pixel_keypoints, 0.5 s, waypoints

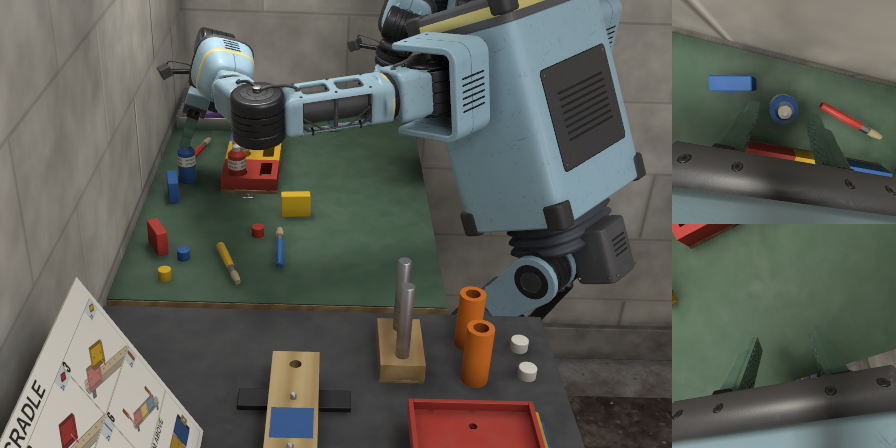R 77 -241 1917, -29 81 51, 15 -49 86, 54. L -317 -189 1868, -34 82 47, 0 -50 87, 56. Base. Camera 898, 3 -86 -50

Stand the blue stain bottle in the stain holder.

R551261500 L364330516352391516347414516 B500500500
